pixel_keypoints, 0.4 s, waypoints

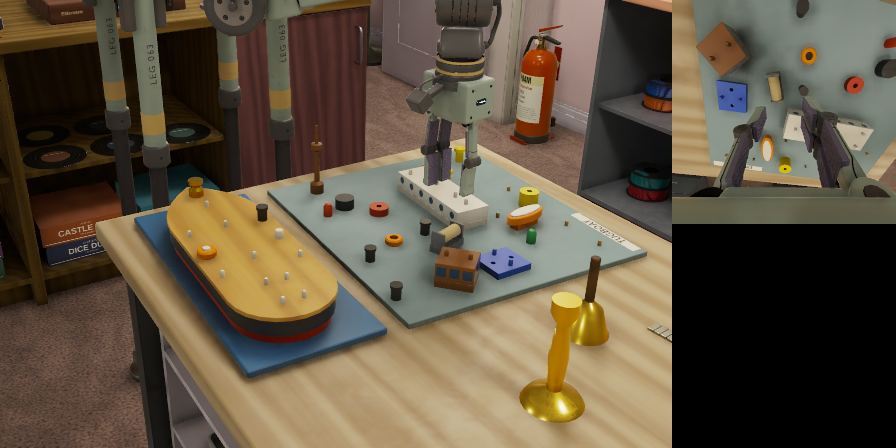R 163 -67 1173, 0 89 46, -62 -36 70, 45. Base. Camera 587, 0 -89 -46

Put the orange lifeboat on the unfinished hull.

R696325547704453546671431545 B500500500
